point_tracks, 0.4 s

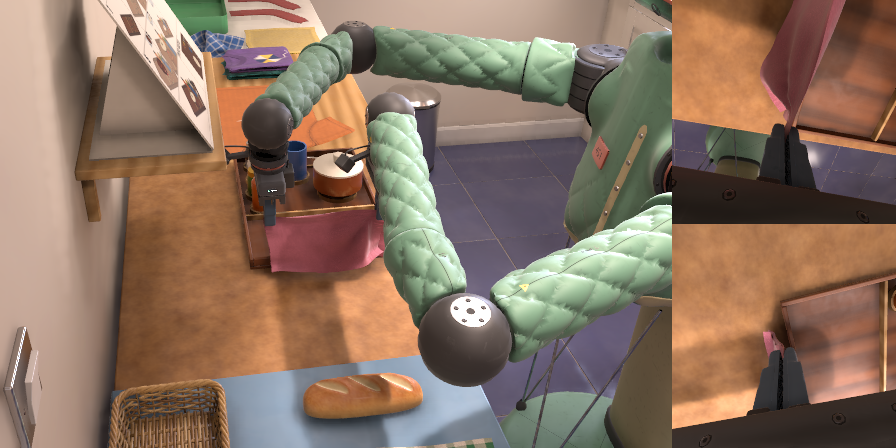R -126 -12 1441, -4 77 64, -18 -63 75, 2. L 87 -23 1461, -4 78 62, -19 -61 77, 2. Base. Camera 915, 2 -84 -55
0: (267.5, 164.9, 1.364)
1: (269.3, 220.4, 1.432)
2: (267.9, 213.1, 1.449)
10: (384.9, 158.5, 1.387)
11: (378.7, 207.4, 1.470)
12: (381.5, 214.3, 1.453)
base: (0.000, 0.000, 0.000)

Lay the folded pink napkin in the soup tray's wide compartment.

0: (264.8, 168.2, 1.438)
1: (265.5, 216.4, 1.517)
2: (264.4, 209.4, 1.531)
10: (375.6, 158.7, 1.465)
11: (368.4, 199.5, 1.559)
12: (370.9, 207.8, 1.542)
